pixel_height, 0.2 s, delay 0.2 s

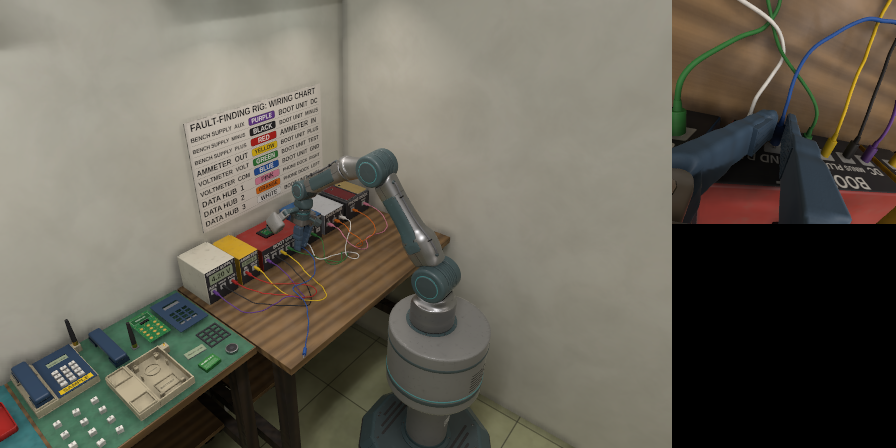R -165 1040 1581, -14 99 -10, -63 -17 -76, 10. Base. Camera 1087, -1 51 86, 100 1 0

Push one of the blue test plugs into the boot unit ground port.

R296246046500500500490 B500500500
